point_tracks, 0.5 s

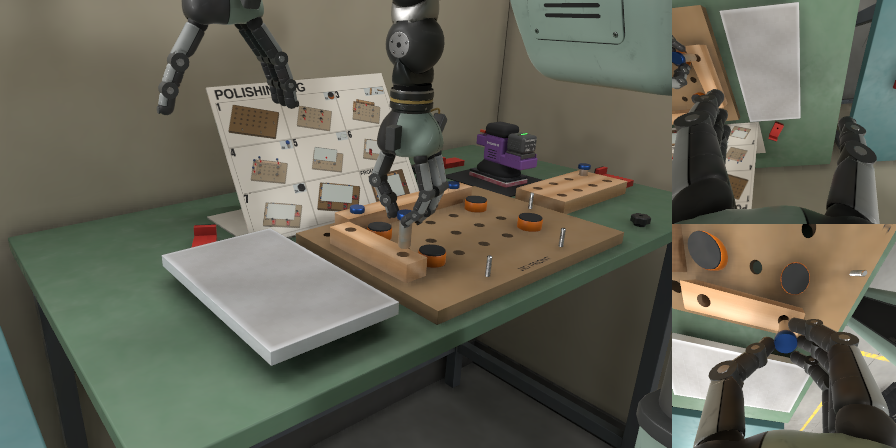R 102 -21 839, -1 93 37, 83 21 -51, 24, tips 0 -19 146, 23 14 146, 0 22 148, -23 14 146. L -132 -155 698, 0 94 35, -89 16 -44, 126, tips 0 76 145, 23 -74 147, 0 -74 147, -23 -74 147. Base. Camera 405, 0 -93 -36
0: (408.9, 127.6, 0.795)
1: (391.0, 205.6, 0.850)
2: (417.5, 211.5, 0.828)
3: (0.000, -0.019, 0.146)
4: (0.023, 0.014, 0.146)
5: (0.000, 0.022, 0.148)
6: (-0.023, 0.014, 0.146)
10: (220.7, -9.8, 0.656)
11: (166.7, 100.1, 0.666)
12: (282.5, 92.5, 0.730)
13: (0.000, 0.076, 0.145)
14: (0.023, -0.074, 0.147)
15: (0.000, -0.074, 0.147)
16: (-0.023, -0.074, 0.147)
base: (0.000, 0.000, 0.000)

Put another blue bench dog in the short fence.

0: (408.0, 133.4, 0.802)
1: (395.1, 211.8, 0.852)
2: (412.1, 215.6, 0.838)
3: (0.000, -0.013, 0.144)
4: (0.023, 0.013, 0.145)
5: (0.000, 0.013, 0.146)
6: (-0.023, 0.013, 0.145)
10: (220.9, -9.8, 0.656)
11: (166.9, 100.0, 0.666)
12: (282.7, 92.4, 0.730)
